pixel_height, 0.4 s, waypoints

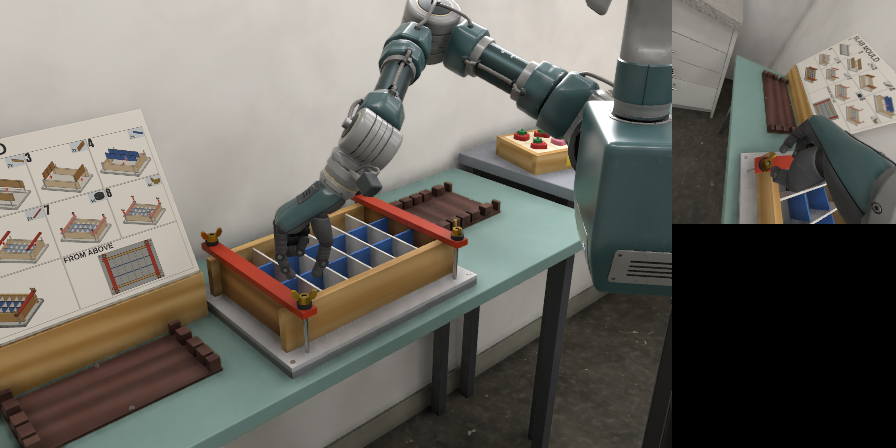R -65 509 904, -1 100 0, -99 -1 -13, 12, tips 16 27 125, 15 66 126, 6 44 74, -10 40 66, -21 39 60. Base. Camera 660, -1 43 90, 100 3 0

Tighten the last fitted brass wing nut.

R304277142500446499499t500501500i500499499m500500500r500500500l500500500 B500500500
